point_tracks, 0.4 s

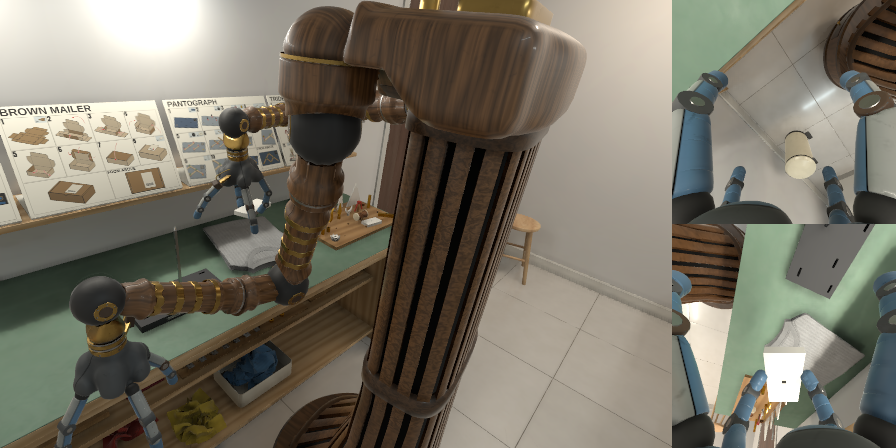R -288 -42 1195, -3 83 55, -40 -52 76, 171, tips 0 -142 158, 140 0 161, 2 49 180, -49 -2 180. L -430 381 768, -10 89 44, 56 -32 77, 195, tips 0 110 179, 110 0 179, 0 -110 179, -110 0 179. Base. Camera 791, 10 -89 -45
0: (239.4, 175.2, 1.129)
1: (250.6, 225.4, 1.123)
2: (237.3, 195.6, 1.268)
3: (0.000, -0.142, 0.158)
4: (0.140, 0.000, 0.161)
5: (0.002, 0.049, 0.180)
6: (-0.049, -0.002, 0.180)
10: (113.1, 368.5, 0.715)
11: (170.0, 377.8, 0.851)
12: (63.8, 453.0, 0.686)
13: (0.000, 0.110, 0.179)
14: (0.110, 0.000, 0.179)
15: (0.000, -0.110, 0.179)
16: (-0.110, 0.000, 0.179)
base: (0.000, 0.000, 0.000)

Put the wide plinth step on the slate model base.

0: (207.4, 171.9, 1.052)
1: (214.0, 225.1, 1.047)
2: (214.0, 194.8, 1.189)
5: (-0.004, 0.041, 0.178)
6: (-0.041, 0.003, 0.178)
10: (112.9, 368.9, 0.715)
11: (170.0, 378.0, 0.851)
12: (63.7, 453.3, 0.686)
